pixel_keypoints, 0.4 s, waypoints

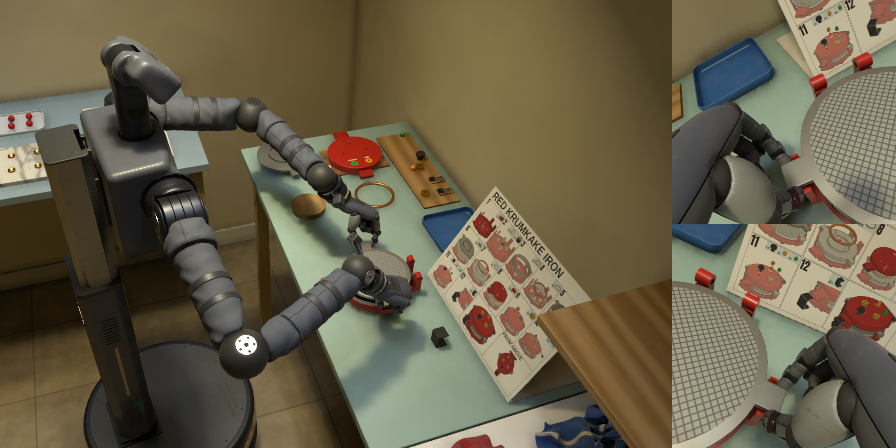R 127 191 1663, -10 58 81, 97 -12 20, 10, tips 16 30 124, 16 64 125, 7 45 63, -10 43 56, -22 42 51. L 78 52 1817, 4 91 42, -97 14 -19, 10, tips 15 -30 124, 16 -64 125, 6 -45 62, -10 -42 56, -22 -42 51. Base. Camera 1295, 4 -75 -66

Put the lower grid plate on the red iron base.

R559582504546621505554619504t506539481i507462479m500500501r500499500l501500500 L527470503524533504532531503t505460480i507537480m500501501r500499499l500500500 B500500500
